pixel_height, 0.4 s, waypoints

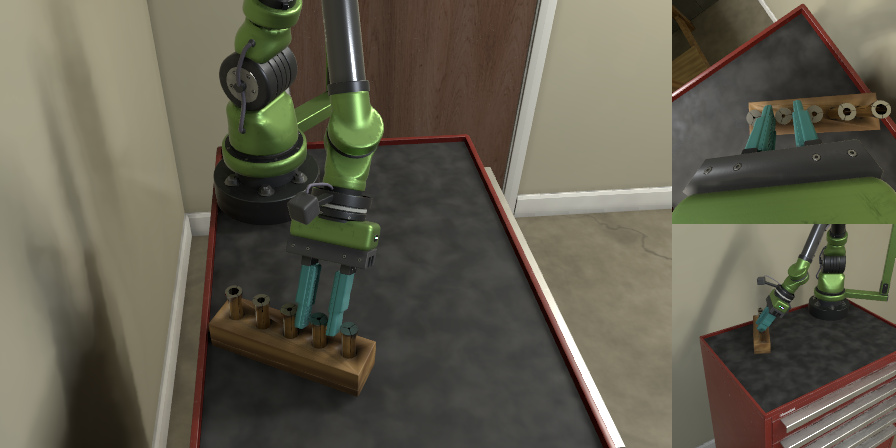R -21 574 542, -18 82 -54, -95 0 32, 27. Camera 651, 0 62 78, 100 0 0

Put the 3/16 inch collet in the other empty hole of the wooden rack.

R318309091500500500508
